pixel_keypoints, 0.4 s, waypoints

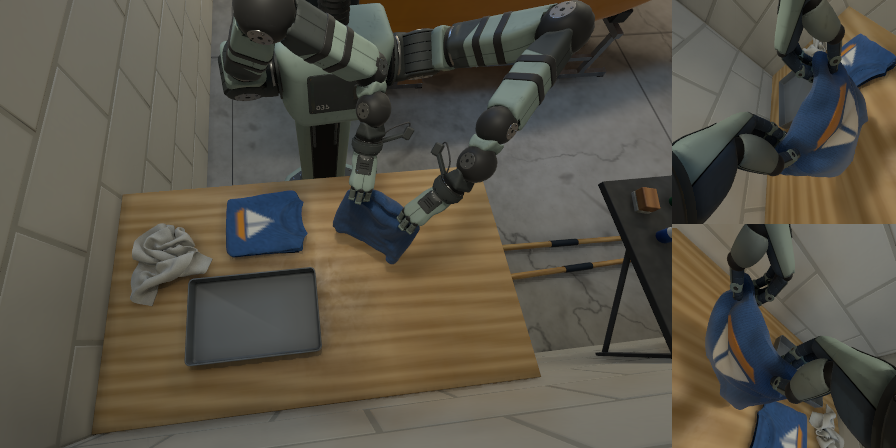R 66 -75 779, -3 35 94, -16 92 -35, 5, tips 11 34 102, 18 51 105, 3 52 104, -11 50 102. L 170 -11 758, -4 35 93, 83 -51 23, 4, tips 16 -35 103, 18 -52 105, 3 -50 104, -11 -47 102. Base. Camera 982, 3 -35 -94

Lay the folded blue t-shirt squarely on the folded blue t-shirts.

R533413500527447498526457502t503513495i499491497m500496498r501497500 L587459500574489499569495501t498487494i499510497m500504498r500500499 B473576355
